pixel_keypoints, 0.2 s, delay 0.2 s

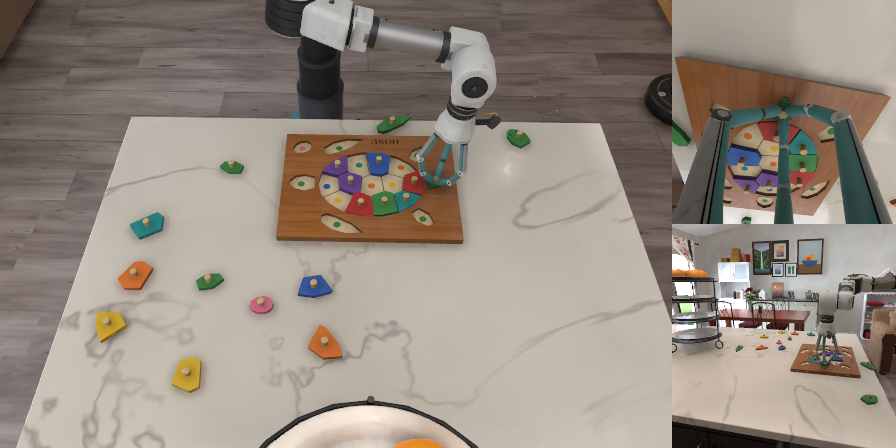R 227 -103 1293, -10 59 80, -36 73 -58, 8, tips 0 -11 199, 8 4 198, -9 5 198. Base. Camera 1013, 0 -60 -80

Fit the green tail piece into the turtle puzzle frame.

R605377504598428502596438506t499515495i481490492m521487490 B500500500
